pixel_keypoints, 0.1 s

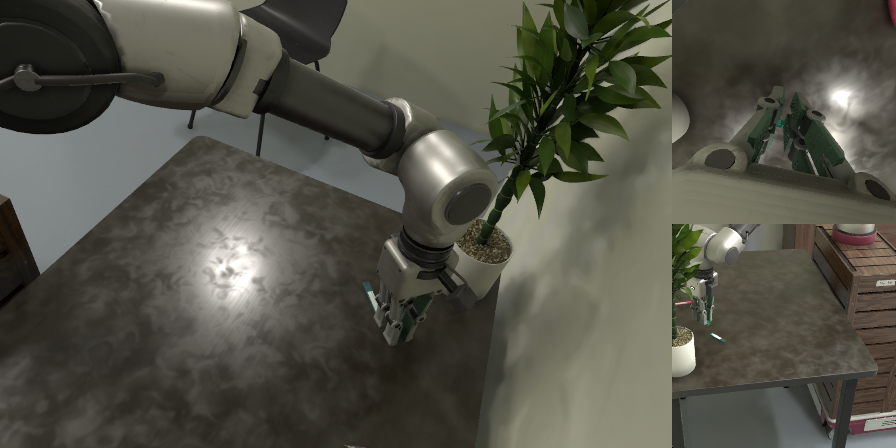R 82 137 671, -15 74 66, -91 16 -39, 11. Camera 1353, 18 -69 -70

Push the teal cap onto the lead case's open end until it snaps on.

R585561499568639503551645507
